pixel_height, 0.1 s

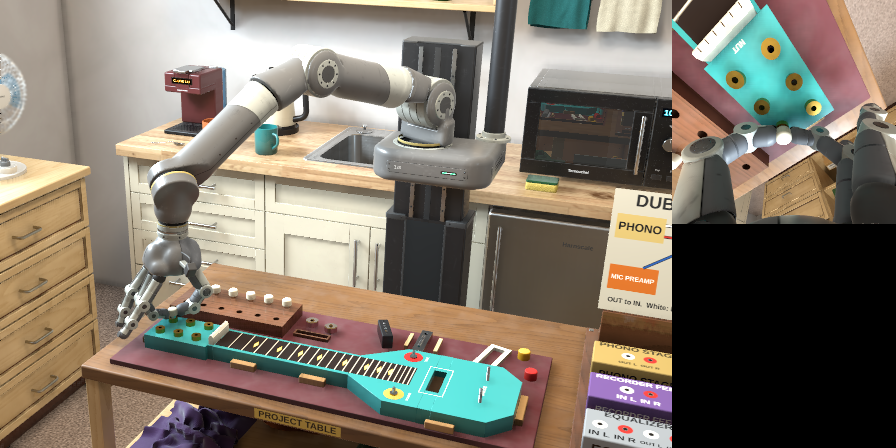R -313 757 1461, -5 100 -3, -87 -6 -49, 12, tips 0 -19 154, 30 106 172, 0 15 157, -30 95 176. Base. Camera 809, 1 35 94, 100 -2 0

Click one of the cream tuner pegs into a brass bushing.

R172317048501500499488t500518493i500502499m500470482r500500500 B500500500
